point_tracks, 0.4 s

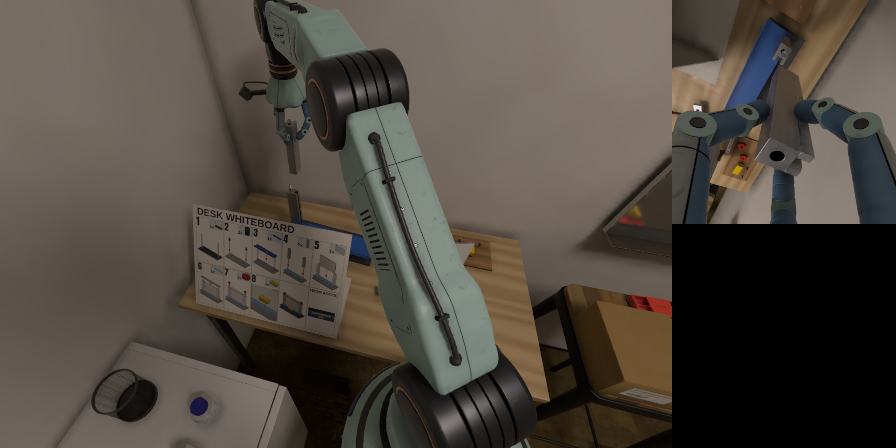R -114 -227 757, -1 66 75, 31 -72 63, 23, tips 0 -21 147, 17 8 147, -16 9 147. Base. Camera 805, 0 -66 -75
0: (284.6, 86.6, 0.666)
1: (286.8, 138.5, 0.743)
2: (293.6, 129.5, 0.770)
3: (0.000, -0.021, 0.147)
4: (0.017, 0.008, 0.147)
5: (-0.016, 0.009, 0.147)
base: (0.000, 0.000, 0.000)

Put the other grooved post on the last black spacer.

0: (322.9, 79.5, 0.623)
1: (326.5, 133.8, 0.704)
2: (321.9, 128.0, 0.721)
3: (0.000, -0.016, 0.144)
4: (0.004, 0.004, 0.141)
5: (-0.003, 0.004, 0.141)
